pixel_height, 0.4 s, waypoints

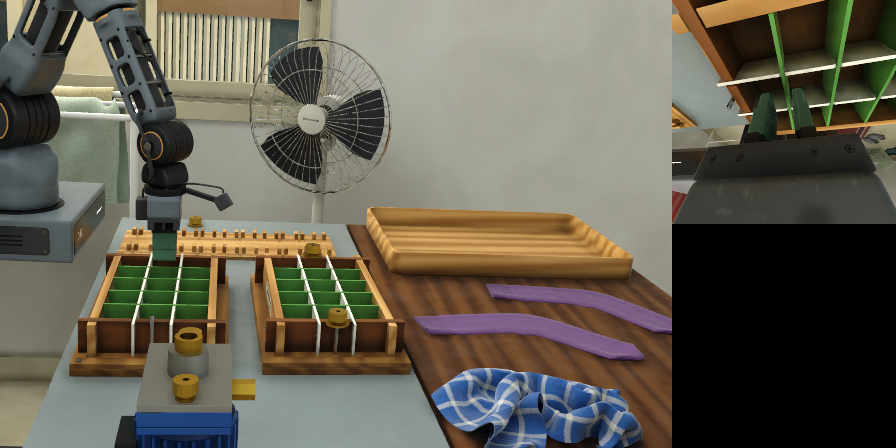R -265 464 1413, 1 100 0, 14 0 -99, 22. Base. Camera 563, 2 27 96, 100 -7 0

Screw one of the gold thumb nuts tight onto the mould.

R166224127501473501500 B500500500
